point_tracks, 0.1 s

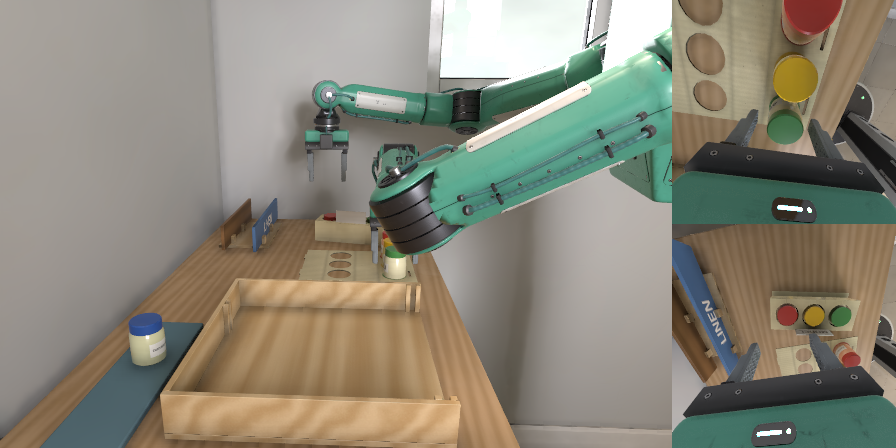R -22 -125 1238, 1 96 28, 100 1 -4, 73. L 127 72 1013, 0 96 27, 100 1 -5, 75. Base. Camera 390, 1 -96 -27
0: (326.1, 129.4, 1.205)
1: (309.0, 175.5, 1.240)
2: (344.2, 175.6, 1.236)
10: (395.7, 202.1, 0.981)
11: (416.1, 256.6, 1.010)
12: (372.1, 256.1, 1.015)
base: (0.000, 0.000, 0.000)

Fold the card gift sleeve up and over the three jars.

0: (326.0, 129.3, 1.205)
1: (309.0, 175.5, 1.240)
2: (344.1, 175.6, 1.236)
10: (396.0, 195.0, 0.977)
11: (416.5, 249.9, 1.007)
12: (372.3, 249.4, 1.011)
